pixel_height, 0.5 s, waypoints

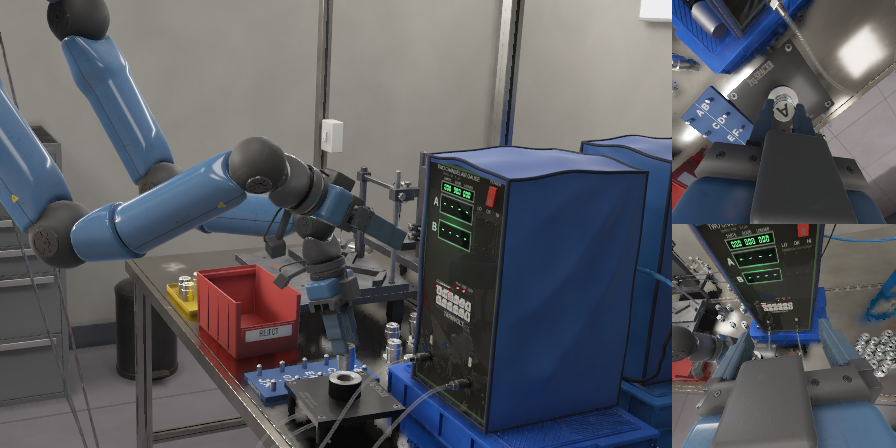R 68 309 1214, 73 49 49, 56 0 -83, 94. L 39 567 1409, 27 95 -13, -45 0 -89, 29. Base. Camera 707, 1 24 97, 100 -4 0

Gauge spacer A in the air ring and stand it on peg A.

R373229398 L344349129500500500471 B500500500
